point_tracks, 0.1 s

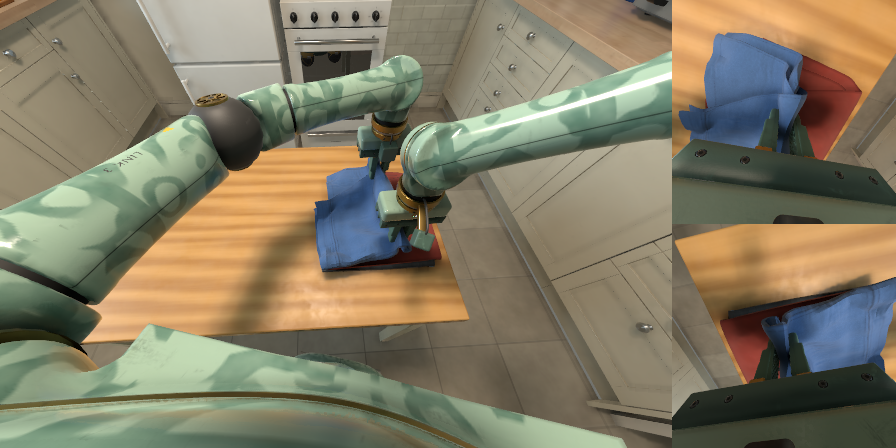R 129 23 465, 0 54 84, -99 9 -6, 15. L 103 -128 562, -1 53 85, 99 -9 7, 15. Base. Camera 501, 0 -53 -85
0: (414.5, 197.7, 0.364)
1: (405.4, 233.4, 0.466)
2: (389.0, 234.9, 0.464)
10: (385.7, 129.9, 0.460)
11: (382.9, 171.5, 0.563)
12: (369.2, 172.6, 0.560)
base: (0.000, 0.000, 0.000)

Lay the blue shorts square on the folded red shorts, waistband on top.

0: (416.7, 199.3, 0.367)
1: (405.7, 234.5, 0.469)
2: (392.5, 235.7, 0.468)
10: (387.6, 131.9, 0.463)
11: (383.2, 172.9, 0.566)
12: (372.2, 173.8, 0.564)
